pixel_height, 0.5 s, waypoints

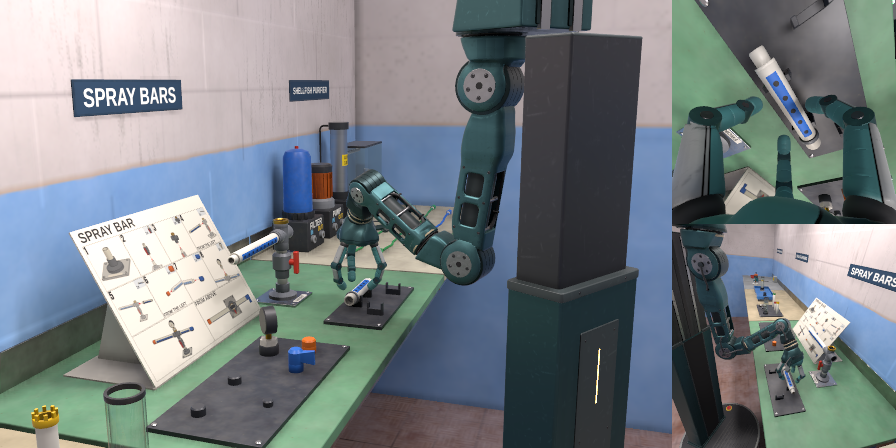R 39 447 1540, -6 100 2, 19 3 -98, 58, tips 0 -38 152, 32 19 153, -32 19 152. Base. Camera 504, 0 20 98, 100 1 0

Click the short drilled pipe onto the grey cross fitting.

R354287040500500500499t500500500i500500500m500500500 B500500500
